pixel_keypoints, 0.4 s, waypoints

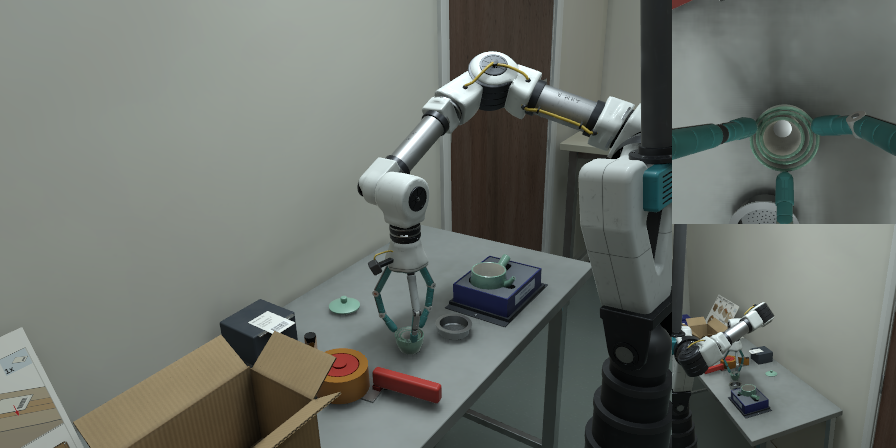R 150 214 1242, 8 92 37, -13 -36 92, 50, tips 0 -31 199, 28 15 199, -26 16 199. Base. Camera 1529, -8 -92 -38

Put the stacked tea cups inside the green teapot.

R568567510574656512567632507t500505500i497499500m502498500 B500500500
